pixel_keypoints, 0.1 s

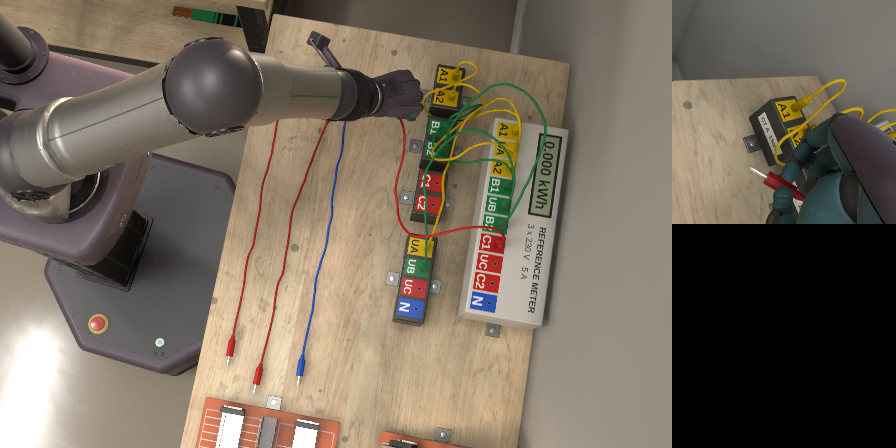R 95 -196 1411, 4 26 97, 89 -45 8, 0, tips 19 38 105, 19 57 108, 6 45 63, -10 42 56, -22 42 51. Base. Camera 1435, -2 -20 -98

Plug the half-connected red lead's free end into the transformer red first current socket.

R554277486563345479572333480t502523483i506475479m500499500r499500501l500500500 B500500500
